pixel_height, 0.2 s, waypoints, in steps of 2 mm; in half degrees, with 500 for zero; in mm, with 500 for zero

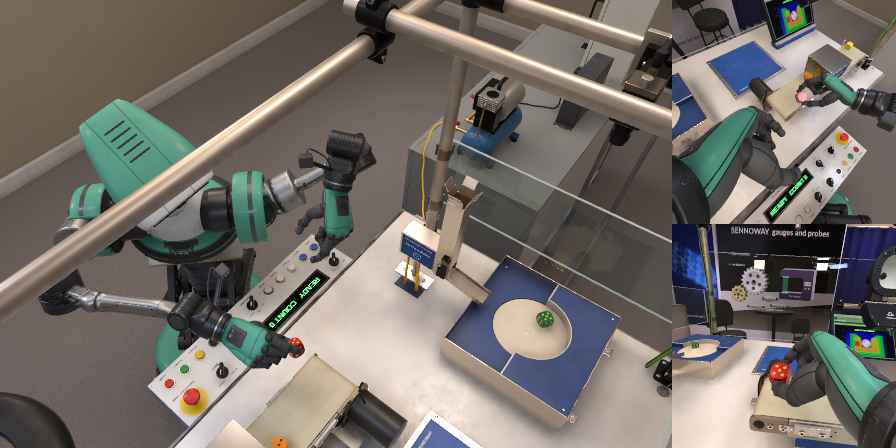R -103 967 505, 75 65 10, 53 -50 -69, 12, tips 15 28 124, 15 66 125, 6 45 63, -10 43 56, -22 42 51. L -72 861 684, -60 80 -3, -43 -30 85, 35, tips 15 -12 124, 15 -81 125, 6 -44 74, -10 -40 66, -21 -39 60. Camera 2070, -1 76 65, 100 2 0

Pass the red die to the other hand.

R291338554488492495488t501513497i502487497m500500500r500500500l500500500 L310256597503489515499t500500500i501500500m500500499r500500499l500500500
